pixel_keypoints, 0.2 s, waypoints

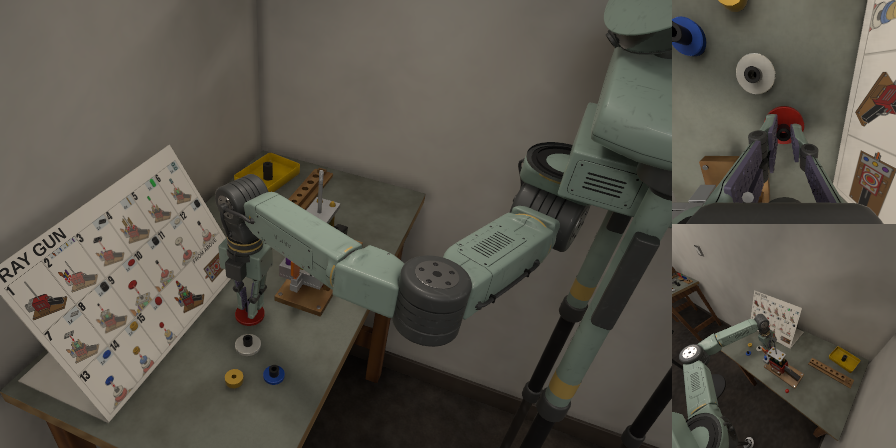R -170 153 1042, -6 79 61, -92 -27 27, 16. Base. Camera 1571, 6 -79 -61

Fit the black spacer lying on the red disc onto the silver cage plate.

R409522476419599479405591477 B500500500
